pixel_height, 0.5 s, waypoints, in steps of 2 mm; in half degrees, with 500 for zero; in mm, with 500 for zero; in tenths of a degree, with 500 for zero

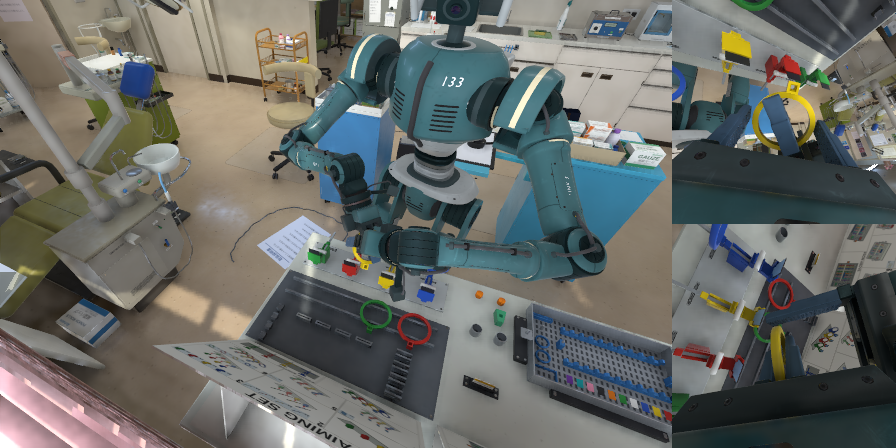R 85 539 461, 29 79 -54, 24 -61 -76, 6. L 76 517 471, -27 70 66, -94 -34 -2, 88. Base. Camera 1533, 0 69 73, 100 0 0

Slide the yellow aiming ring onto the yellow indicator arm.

R373250488505505495494 L369246508500500500500
